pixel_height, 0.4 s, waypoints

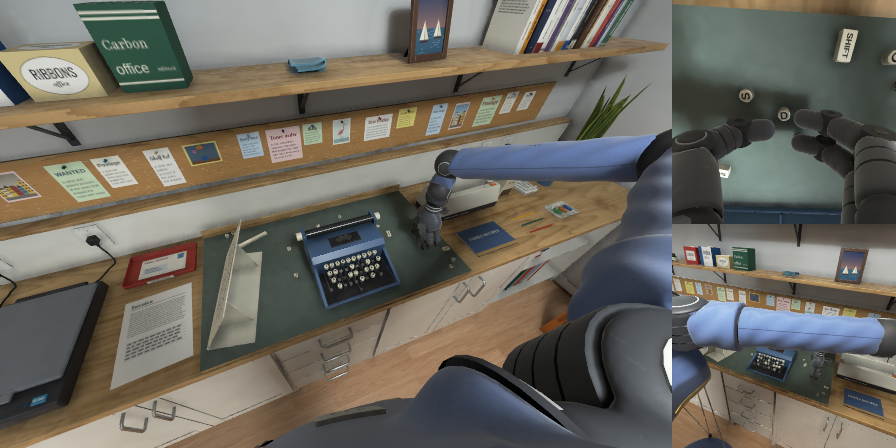R 349 754 647, 0 100 -1, 34 -1 -94, 19, tips 0 -22 159, 15 20 160, -15 20 160. Base. Head -20 45. Camera 798, 0 71 70, 100 0 0

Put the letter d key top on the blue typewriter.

R418242028501500500501t500499500i500500500m500500500 B500500500 E500500
